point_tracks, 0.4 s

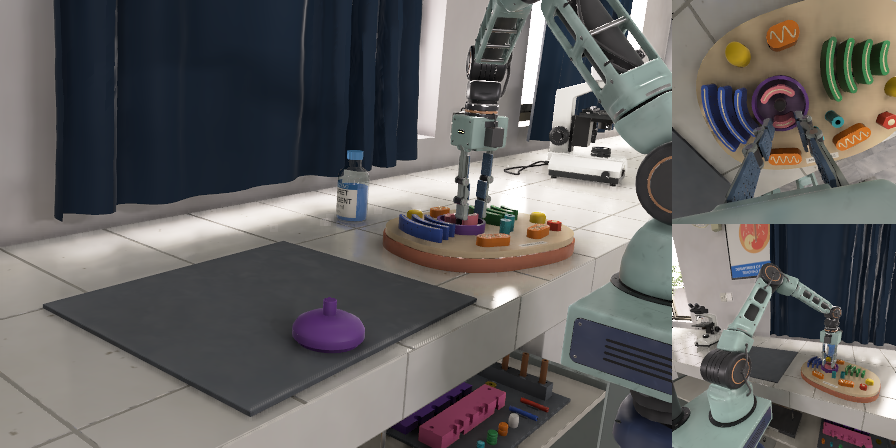R 270 -33 1403, -5 97 25, 83 -10 54, 37. Base. Camera 400, 5 -97 -25
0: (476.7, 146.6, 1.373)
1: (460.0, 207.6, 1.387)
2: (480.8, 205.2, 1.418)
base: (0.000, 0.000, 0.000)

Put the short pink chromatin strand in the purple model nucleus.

0: (476.2, 151.3, 1.375)
1: (461.1, 211.9, 1.393)
2: (478.5, 209.8, 1.418)
